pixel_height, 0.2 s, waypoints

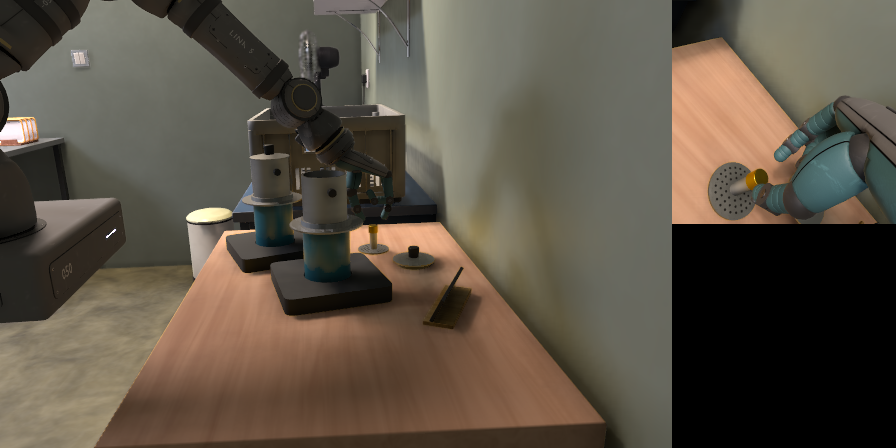R 53 220 835, 5 100 0, 99 -5 12, 15, tips 13 20 105, 13 58 105, 5 36 62. Base. Camera 282, -1 27 96, 100 3 0

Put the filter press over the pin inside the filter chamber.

R372221047500500500501t500500500i500500500m500501500 B500500500
